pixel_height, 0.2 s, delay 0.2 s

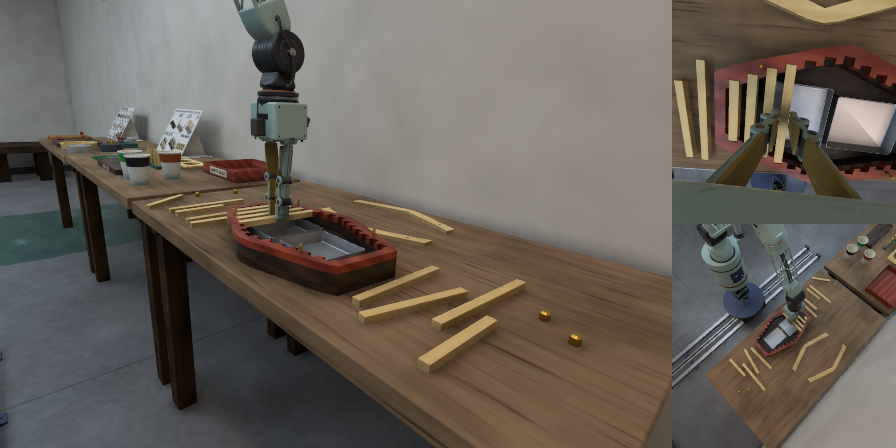R -128 233 890, 0 100 0, 61 0 -79, 20. Camera 307, 1 29 96, 100 -4 0

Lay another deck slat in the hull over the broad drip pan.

R283198101
